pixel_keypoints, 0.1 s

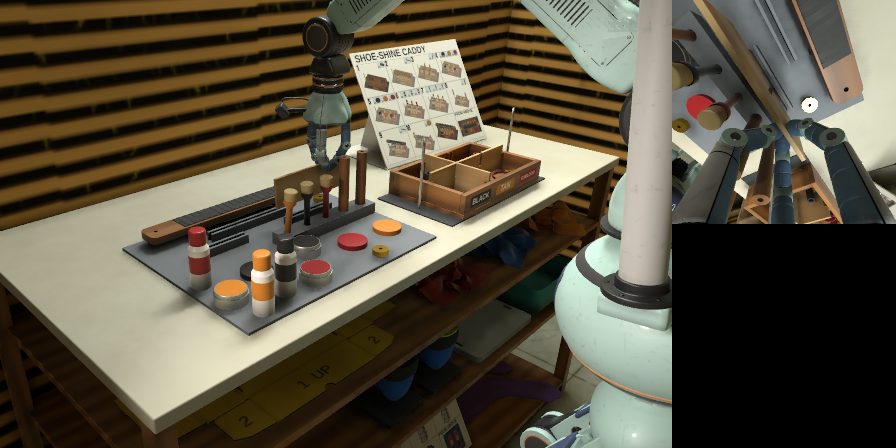R -19 -121 1236, -2 90 43, 25 -41 88, 1, tips 0 -8 145, 11 5 147, -5 1 145. Base. Camera 527, 2 -90 -43

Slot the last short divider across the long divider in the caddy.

R500292491495385487502378497t500517489i473485480m524489481 B500500500
